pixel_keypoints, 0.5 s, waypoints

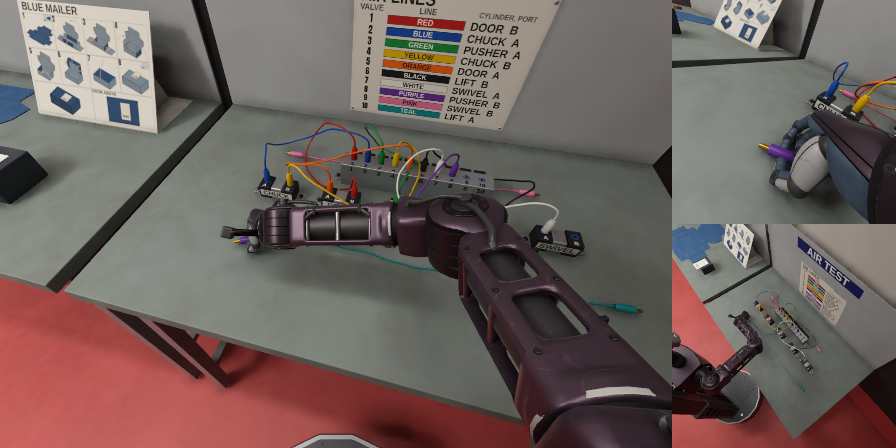R -182 37 666, -43 62 65, -13 -76 63, 3, tips 14 27 89, 17 47 91, 5 36 60, -8 34 53, -18 33 48. Base. Head 0 50. Camera 531, 0 -64 -77

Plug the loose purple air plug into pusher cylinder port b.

R430469500413529503414521497t501505499i499495498m500500496r500500497l501500497 B500500500 E501500
